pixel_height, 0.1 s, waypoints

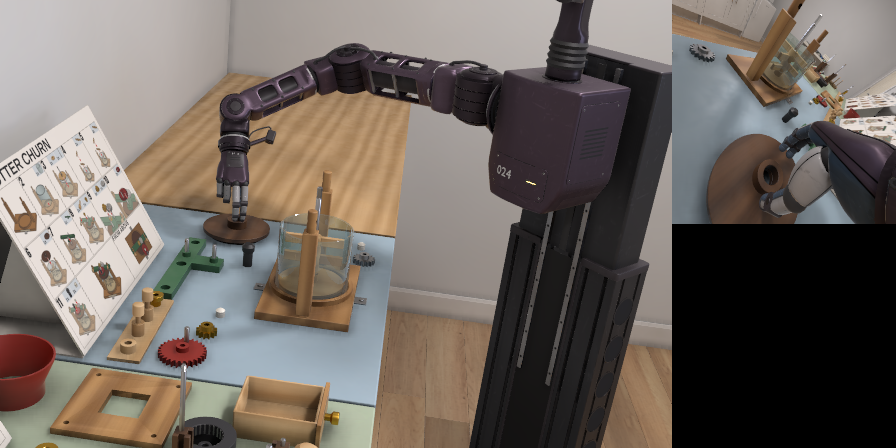R -134 657 1622, 0 100 0, 14 0 -99, 54, tips 12 6 105, 20 73 105, 5 72 105, -8 33 55, -18 33 50. Base. Camera 710, 4 38 92, 99 -10 0

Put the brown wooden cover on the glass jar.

R237217035500501500491t500505500i500495500m500495500r500500498l501500498 B501500500
